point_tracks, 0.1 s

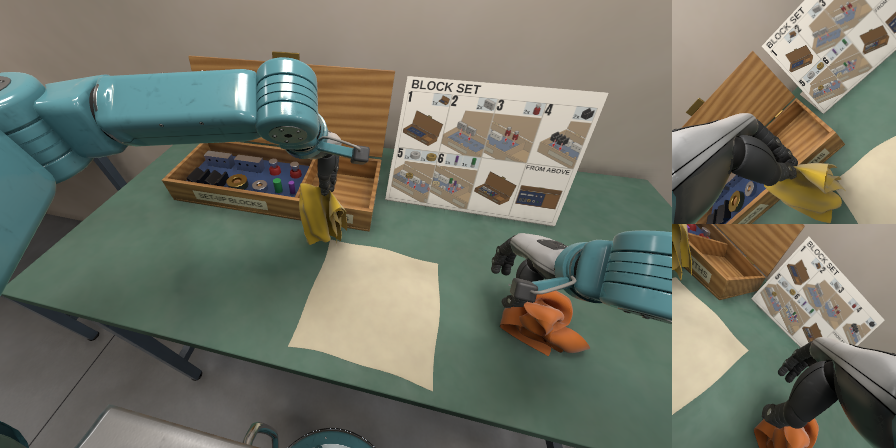R 279 99 435, 0 67 74, 20 -72 66, 46, tips 15 16 124, 21 77 126, 4 78 125. L -16 -72 498, 0 67 74, -21 73 -66, 0, tips 12 -39 125, 22 -47 125, 8 -51 125. Base. Head 12 48. Camera 493, 0 -67 -74
0: (547.3, 236.6, 0.347)
1: (508.3, 301.1, 0.414)
2: (499.5, 265.9, 0.457)
3: (0.015, 0.016, 0.124)
4: (0.021, 0.077, 0.126)
5: (0.004, 0.078, 0.125)
10: (324.8, 124.9, 0.409)
11: (325.2, 188.3, 0.491)
12: (327.7, 181.6, 0.504)
13: (0.012, -0.039, 0.125)
14: (0.022, -0.047, 0.125)
15: (0.008, -0.051, 0.125)
base: (0.000, 0.000, 0.000)
head: (0.211, 0.836)

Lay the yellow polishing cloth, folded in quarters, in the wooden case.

0: (547.3, 236.6, 0.347)
1: (508.3, 301.1, 0.413)
2: (499.5, 265.9, 0.457)
5: (0.005, 0.077, 0.126)
10: (327.9, 120.3, 0.424)
11: (327.9, 182.5, 0.507)
12: (330.3, 176.1, 0.520)
13: (0.019, -0.078, 0.104)
14: (0.018, -0.025, 0.113)
15: (0.005, -0.040, 0.119)
